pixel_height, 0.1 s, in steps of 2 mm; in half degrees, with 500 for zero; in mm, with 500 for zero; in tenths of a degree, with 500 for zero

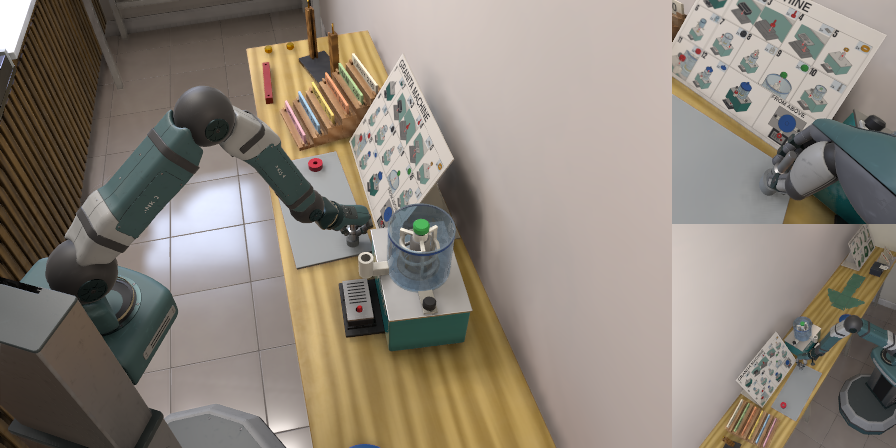R -23 1097 980, -7 96 27, 97 0 25, 12, tips 16 34 125, 24 60 125, 6 60 126. Base. Camera 1954, -4 74 67, 100 6 0

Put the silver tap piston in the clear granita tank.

R351223440500500500488t501514495i499493498m500492497 B500500500
